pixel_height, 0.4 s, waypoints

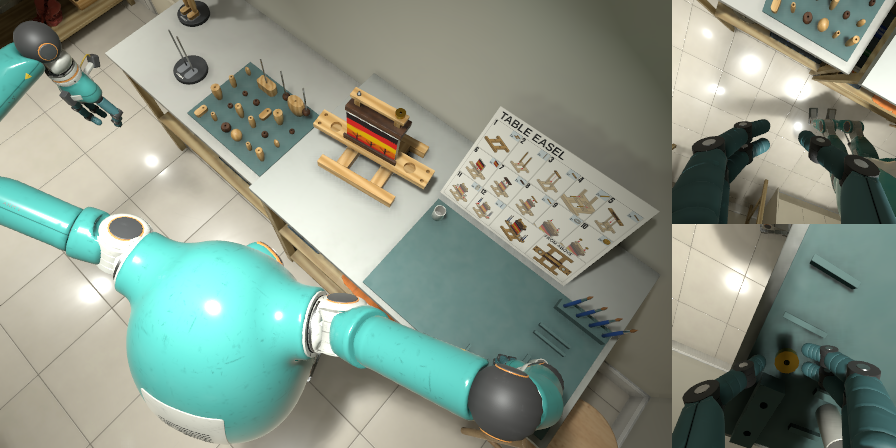R 382 1076 -6, 0 100 0, 22 0 98, 38, tips 0 -28 145, 12 27 147, -12 27 147. L -562 800 579, 0 100 0, 95 0 -33, 30, tips 0 25 146, 12 -23 147, -12 -23 147. Base. Camera 1102, -2 93 36, 100 2 0

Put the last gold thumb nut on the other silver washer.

R498380026500500500487t500506500i500494500m500494500 L107118302500500500499t500501500i500500500m500500500
